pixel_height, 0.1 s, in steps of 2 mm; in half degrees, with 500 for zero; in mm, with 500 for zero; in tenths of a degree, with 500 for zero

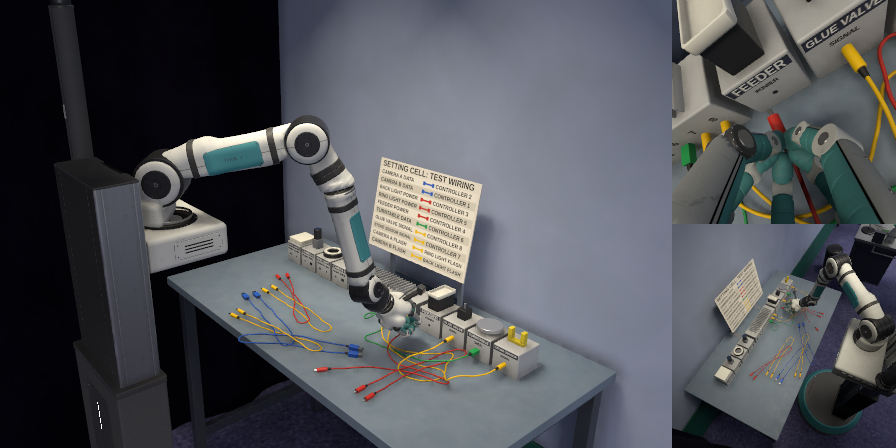R 206 866 1561, 53 68 51, -49 74 -46, 5, tips 0 -9 146, 11 -4 146, 8 8 145, -8 8 146, -11 -4 146. Base. Camera 1748, 0 34 94, 100 0 0

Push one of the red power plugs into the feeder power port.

R412327432500511499495t500503498i493503496m495496497r505496497l506502496 B500500500
